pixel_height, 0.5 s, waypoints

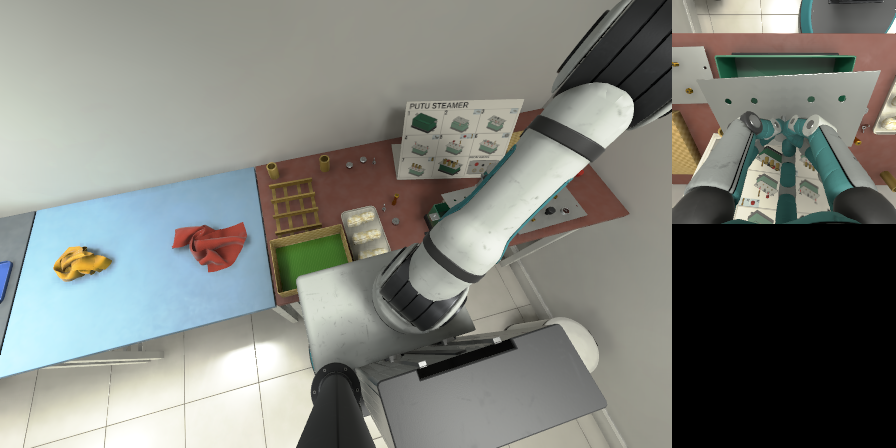R 477 728 448, 0 100 0, -77 0 64, 9, tips 0 -11 144, 7 -2 143, 6 9 144, -3 16 146, -15 -9 147. Base. Camera 937, 0 90 43, 100 0 0

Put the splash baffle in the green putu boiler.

R488195204500500499501t501514491i476508480m489481485r504461473l527532469 B500500500
